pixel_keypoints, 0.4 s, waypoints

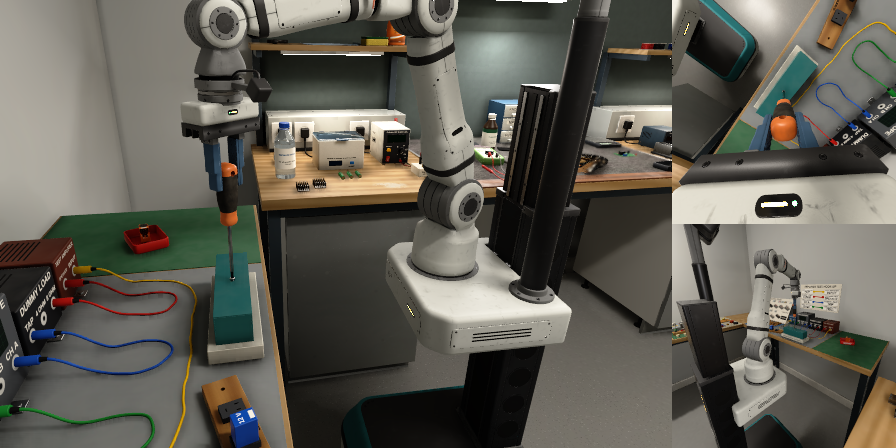R -171 -69 706, -3 92 39, -58 30 -76, 31. Base. Camera 481, 2 -92 -39

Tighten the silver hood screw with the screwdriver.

R383320501402437473376436530
